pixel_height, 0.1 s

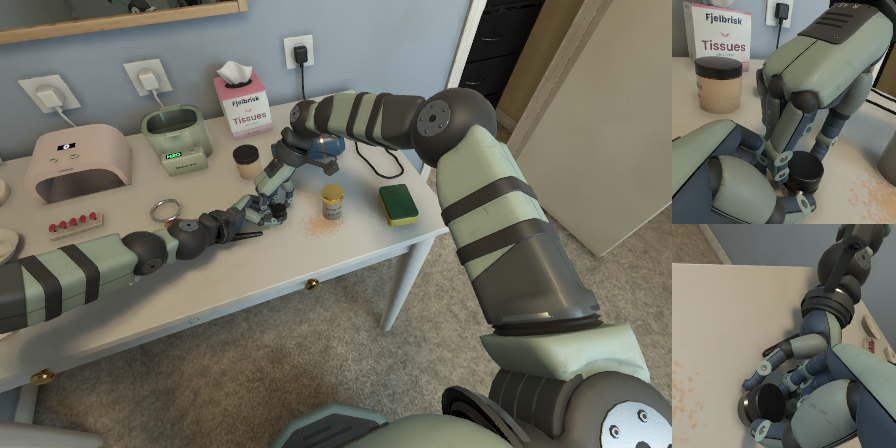R -126 513 437, 0 100 0, -85 0 -53, 15, tips 14 20 104, 12 59 105, 6 37 55, -8 34 50. L -131 530 430, 82 55 18, 24 -3 -97, 15, tips 13 -22 104, 13 -61 105, 5 -38 52, -9 -36 47. Camera 542, 0 80 61, 100 0 0

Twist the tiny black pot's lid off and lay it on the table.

R278206029500488500485t500501500i500499500m500500501r500500501 L275214010500500500485t501484495i501515497m500500500r500500500
